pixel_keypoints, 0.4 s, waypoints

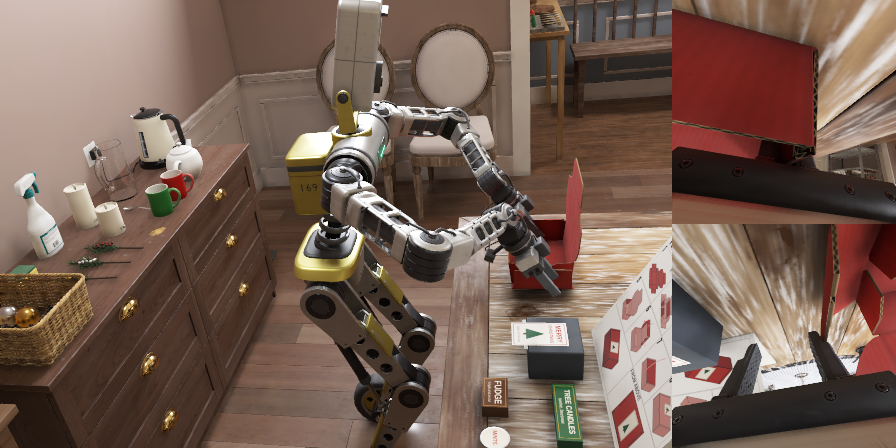R 507 137 1509, 66 71 24, 21 -49 85, 57. L 575 25 1830, 71 67 22, 21 -49 84, 9. Base. Camera 996, -15 -87 -47

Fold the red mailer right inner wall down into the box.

R680506529713572523711541529 L673470499700510497701515501 B500500500
